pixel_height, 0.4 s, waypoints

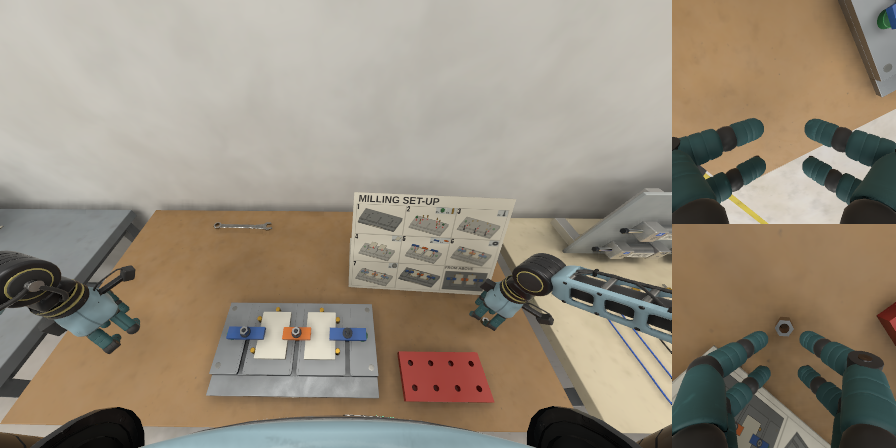R 406 628 213, -1 100 0, -67 0 -74, 27, tips 19 -22 132, 19 22 132, -19 21 131, -19 -21 131. L -450 506 144, -1 100 0, 82 1 -58, 29, tips 19 23 109, 19 -23 109, -19 -23 109, -19 23 109. Base. Head 0 50. Camera 668, 0 76 65, 100 0 0

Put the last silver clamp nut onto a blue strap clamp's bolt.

R478317018500449499501i500500500m500500500r500500500 L125325162500500500501t500501500i500499500m500500500r500500499 B500500499
